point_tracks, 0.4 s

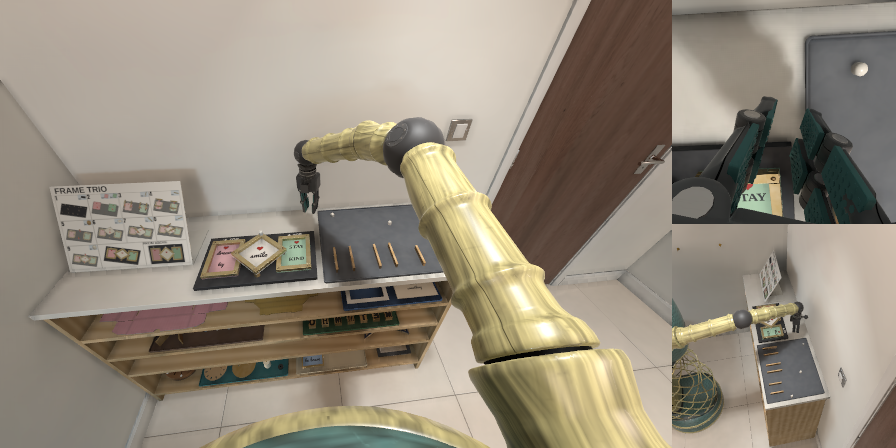R -105 -73 1045, 0 76 65, 97 15 -17, 25. Base. Head -9 40. Camera 721, 0 -76 -65
0: (307.5, 179.5, 0.967)
1: (304.1, 204.4, 1.049)
2: (314.7, 205.9, 1.041)
base: (0.000, 0.000, 0.000)
head: (-0.149, 0.705)

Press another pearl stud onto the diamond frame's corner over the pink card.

0: (328.4, 176.4, 1.011)
1: (323.3, 200.6, 1.091)
2: (333.8, 201.6, 1.086)
head: (-0.147, 0.704)
